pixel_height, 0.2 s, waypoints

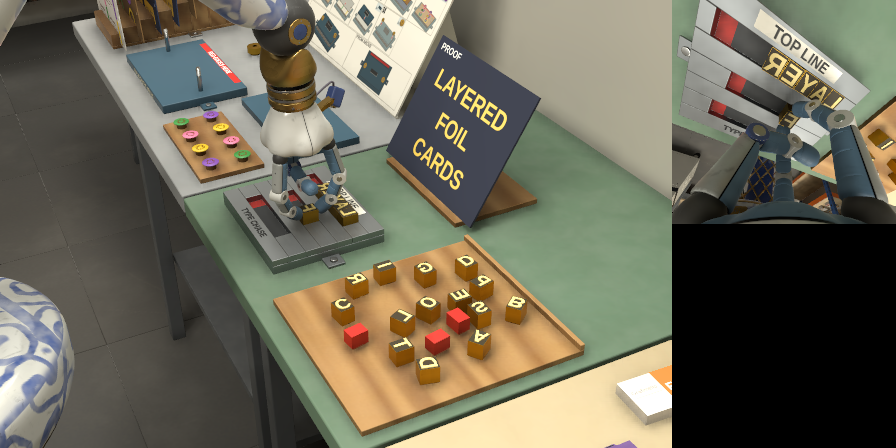R -69 654 1060, 4 100 2, 45 1 -89, 29, tips 0 28 103, 17 9 147, -16 8 146. Base. Camera 689, -2 54 84, 100 4 0

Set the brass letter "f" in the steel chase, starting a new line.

R304205030500500500485t500500500i494499498m506499498
